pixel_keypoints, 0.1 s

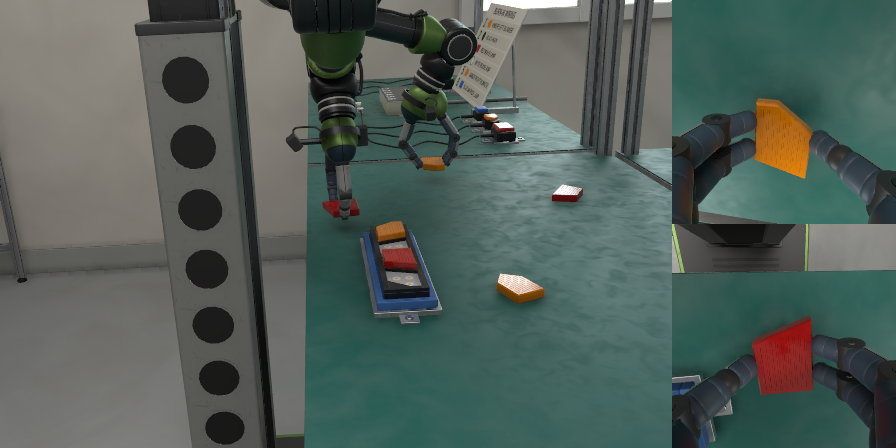R 10 -36 1215, 5 88 48, -12 -47 87, 38, tips 0 -27 145, 12 27 146, -12 27 146. L 194 -131 1456, 19 91 38, -98 16 11, 38, tips 0 27 145, 12 -28 146, -12 -28 146. Base. Camera 420, -5 -94 -34

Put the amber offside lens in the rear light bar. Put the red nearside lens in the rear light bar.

R503364492506471500505454489t500508498i500493498m500493498 L586316500584404499604399500t500491498i500508498m500508498 B500500500
